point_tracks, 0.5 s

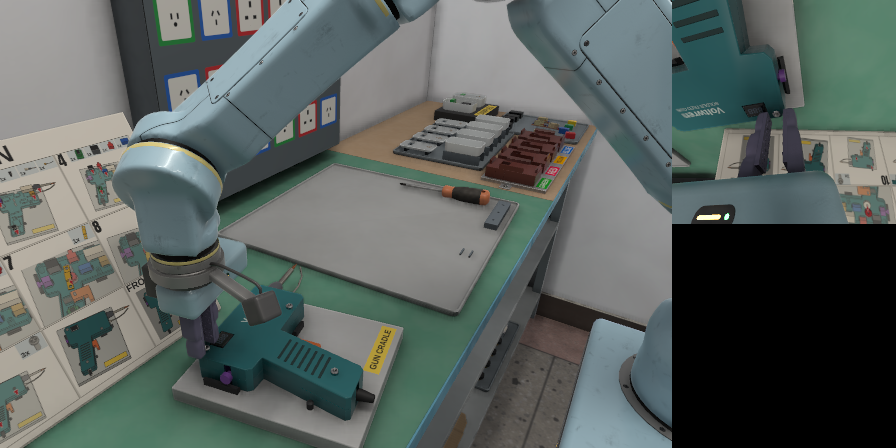R -144 125 506, -2 88 47, -33 43 -84, 15. Base. Camera 414, 1 -89 -46
0: (183.8, 242.9, 0.450)
1: (206.9, 331.4, 0.521)
2: (188.0, 352.6, 0.491)
base: (0.000, 0.000, 0.000)

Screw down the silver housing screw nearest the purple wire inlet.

0: (191.7, 242.2, 0.451)
1: (196.8, 332.4, 0.519)
2: (213.6, 349.3, 0.497)
